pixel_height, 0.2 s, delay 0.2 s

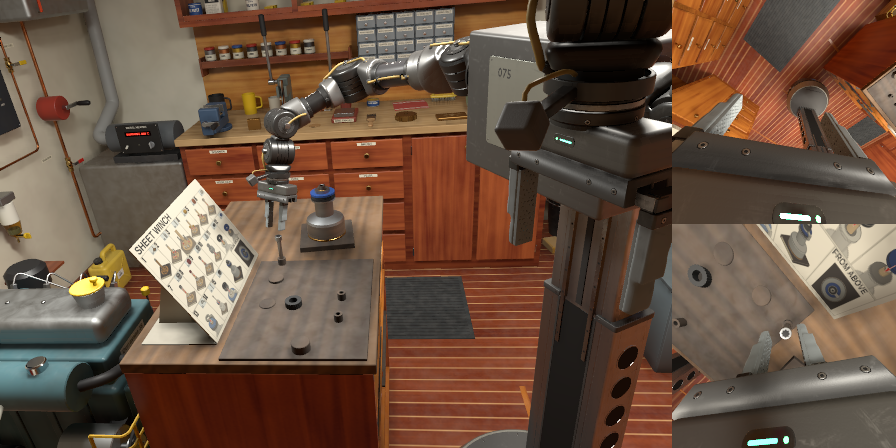R -228 631 1296, -16 96 -23, -81 0 58, 37. L 177 229 363, 0 100 0, -39 0 92, 110. Base. Camera 771, -4 44 89, 100 9 0

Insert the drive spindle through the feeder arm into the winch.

R275225136500500500500 L572257543500500500500 B500500500
